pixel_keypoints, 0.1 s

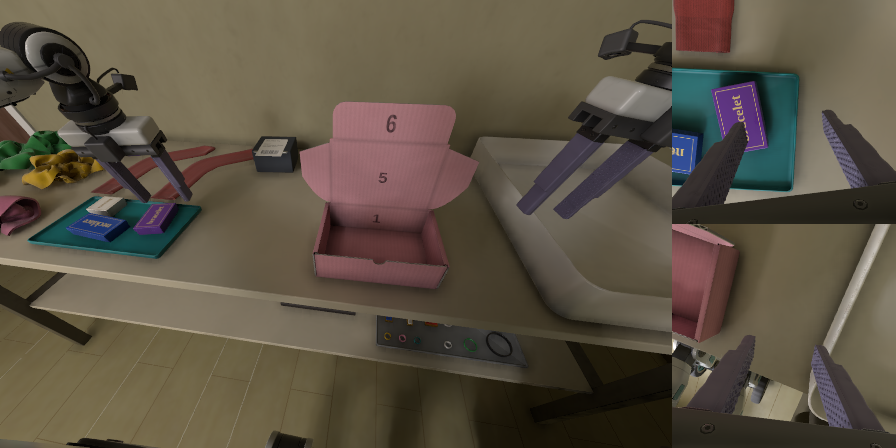R 333 -27 364, -17 71 69, 98 9 16, 60. L -375 -64 507, 0 60 80, 100 -4 3, 80. Base. Head 9 43. Camera 389, 0 -73 -68

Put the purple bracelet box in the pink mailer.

R787361501 L267388518333453521287456517 B500500500 E500500
